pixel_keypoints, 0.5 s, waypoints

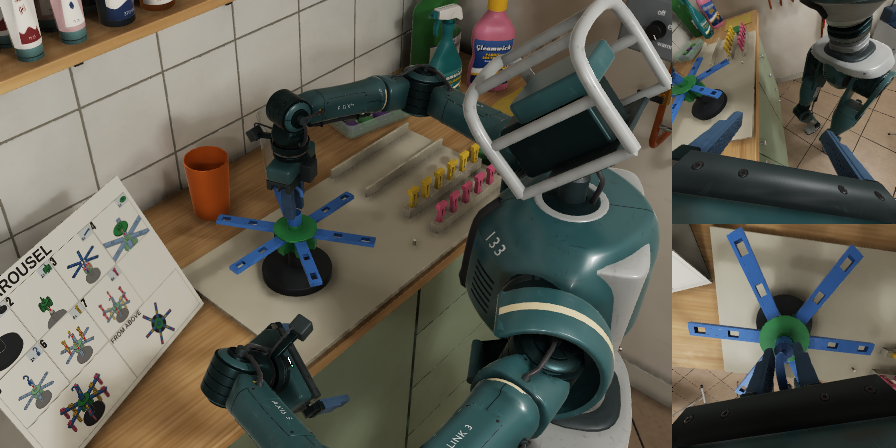R -79 -31 1488, 1 78 63, 40 -58 71, 26. L -23 210 1178, 53 8 84, 48 79 -38, 110. Base. Camera 1091, 0 -78 -63

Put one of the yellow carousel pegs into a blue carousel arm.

R453356477451450478462430478 B500500500
